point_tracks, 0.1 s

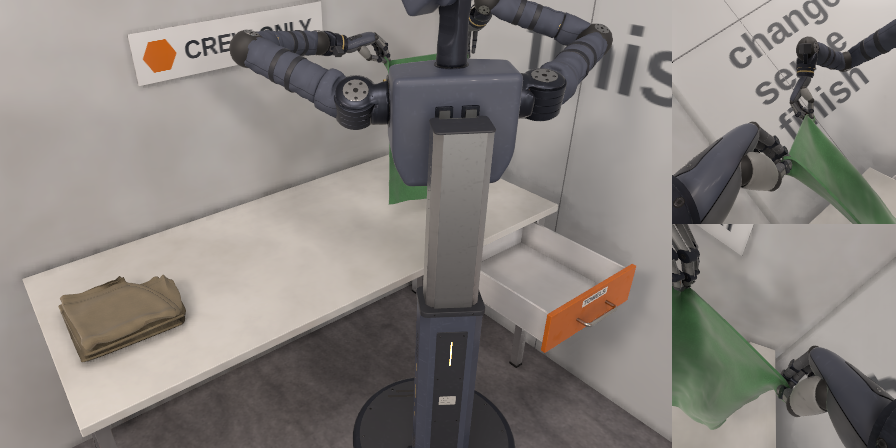R 391 -523 1840, 2 81 58, -22 -57 80, 0, tips 16 48 121, 20 60 126, 3 58 125, -12 52 122, -28 54 109. L 150 -513 1847, 66 51 55, -68 72 16, 0, tips 17 -49 121, 20 -58 125, 3 -54 125, -13 -50 122, -28 -53 109. Base. Camera 1877, -4 -86 -51
0: (464.0, 16.8, 1.770)
1: (461.2, 56.9, 1.832)
2: (458.7, 54.7, 1.848)
3: (0.016, 0.048, 0.121)
4: (0.020, 0.060, 0.126)
5: (0.003, 0.058, 0.125)
6: (-0.012, 0.052, 0.122)
7: (-0.028, 0.054, 0.109)
10: (358.3, 33.3, 1.781)
11: (380.6, 62.0, 1.848)
12: (385.1, 57.2, 1.845)
13: (0.017, -0.049, 0.121)
14: (0.020, -0.058, 0.125)
15: (0.003, -0.054, 0.125)
16: (-0.013, -0.050, 0.122)
17: (-0.028, -0.053, 0.109)
base: (0.000, 0.000, 0.000)

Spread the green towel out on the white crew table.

0: (464.3, 16.8, 1.771)
1: (461.4, 56.9, 1.833)
2: (458.9, 54.7, 1.848)
3: (0.021, 0.080, 0.100)
4: (0.019, 0.034, 0.114)
5: (0.005, 0.046, 0.119)
10: (358.2, 33.3, 1.781)
11: (380.5, 62.0, 1.848)
12: (384.9, 57.1, 1.845)
13: (0.021, -0.080, 0.100)
14: (0.020, -0.032, 0.113)
15: (0.005, -0.044, 0.119)
